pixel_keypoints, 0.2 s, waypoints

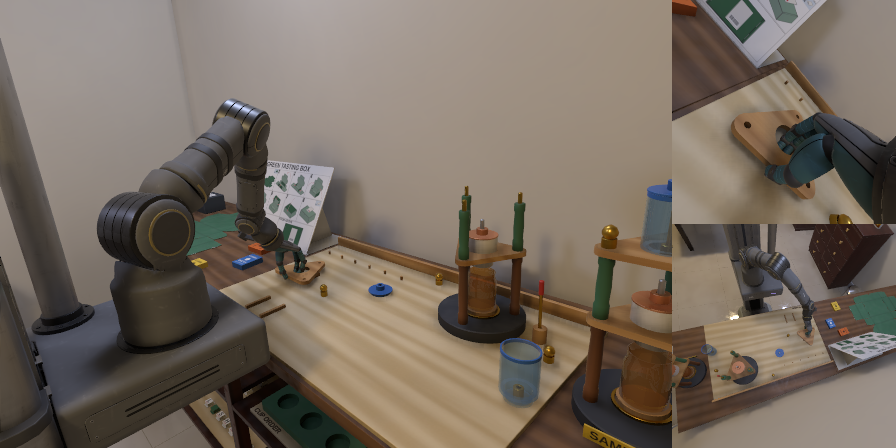R -124 137 1152, 8 95 29, 76 -25 60, 23, tips 13 21 104, 18 55 105, 4 57 105. Base. Camera 492, -8 -95 -30

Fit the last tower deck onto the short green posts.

R453491484453555489462551480t500508498i500494498m500497499 B500500500
